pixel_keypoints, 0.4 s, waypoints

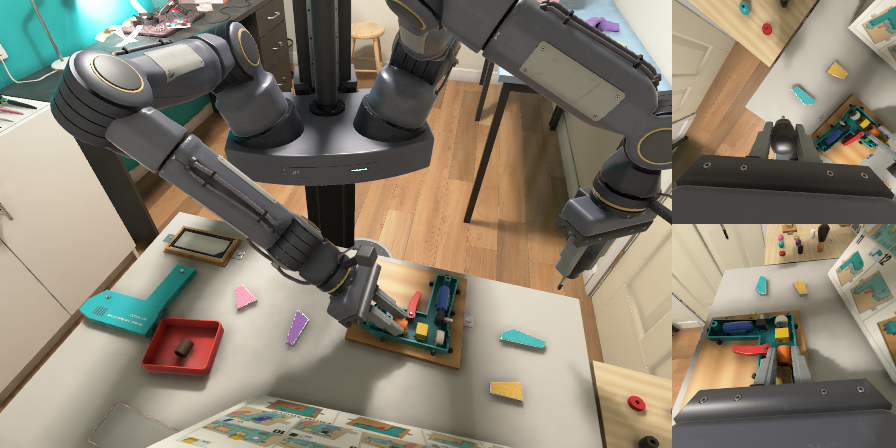R 103 164 650, 75 61 27, -30 67 -68, 21. L 360 59 573, 1 72 69, -96 20 -19, 31. Base. Camera 616, -2 -72 -70

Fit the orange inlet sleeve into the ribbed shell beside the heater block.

R506585504561625512555666496 L777466500732558505744555495 B500500500
